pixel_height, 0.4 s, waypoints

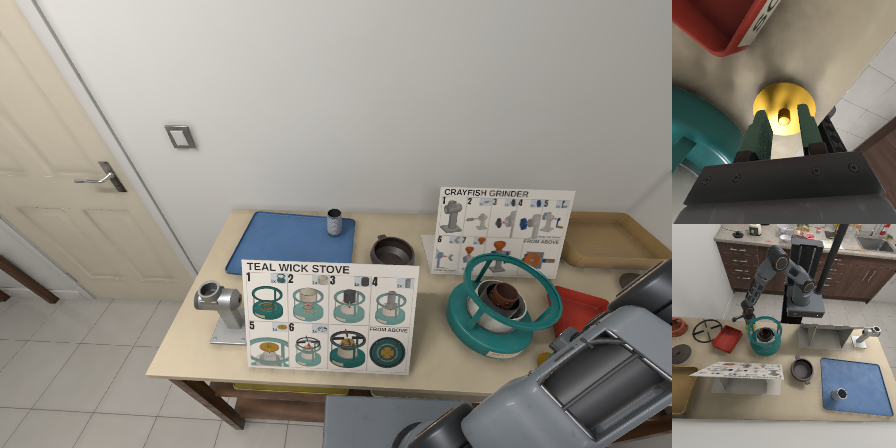R 575 710 242, 7 100 4, 53 0 -85, 34. Base. Head 2 43. Camera 751, 0 68 73, 100 0 0

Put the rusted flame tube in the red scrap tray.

R595349183503485497540 B500500500
